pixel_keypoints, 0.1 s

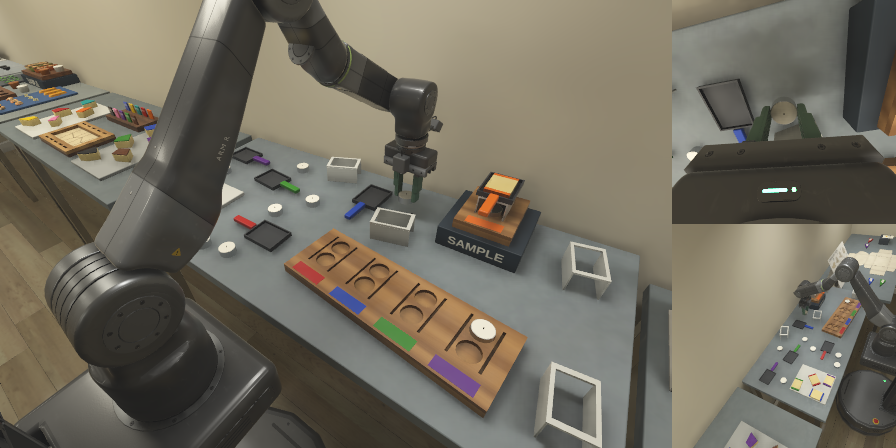R 172 -75 803, 6 78 62, 73 39 -56, 37. Base. Camera 512, -5 -78 -62

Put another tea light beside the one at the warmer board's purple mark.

R579378431565445436584456439 B500500500
